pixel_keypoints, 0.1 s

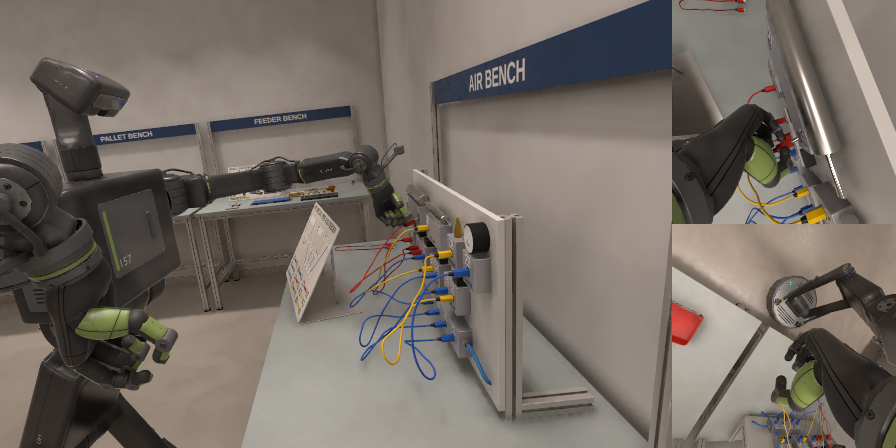R -182 153 420, 78 54 32, -63 66 41, 15, tips 17 26 107, 17 68 108, 6 44 74, -10 40 66, -21 39 60. L 207 3 1097, 59 75 -31, -6 -34 -94, 2, tips 17 -34 106, 18 -57 108, 6 -44 65, -10 -42 58, -21 -41 53. Base. Camera 554, -11 -96 -25

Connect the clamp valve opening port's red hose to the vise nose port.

R214636500336700498319728502t500500500i500500500m500500500r500500500l500500500 L549452500575498503575500496t501497499i501505498m500500501r500500499l500500500
